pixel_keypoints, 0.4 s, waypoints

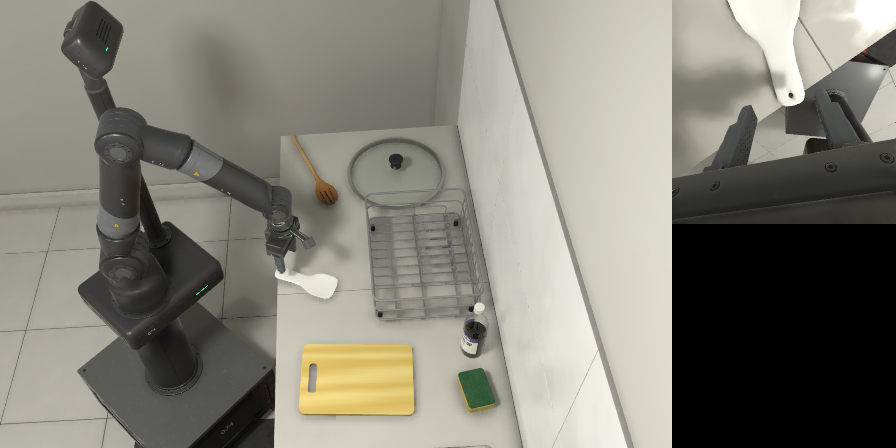R -132 91 1921, 5 63 78, -37 74 -57, 62. Camera 1630, -6 -63 -78

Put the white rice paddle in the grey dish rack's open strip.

R448537529459559528447592529
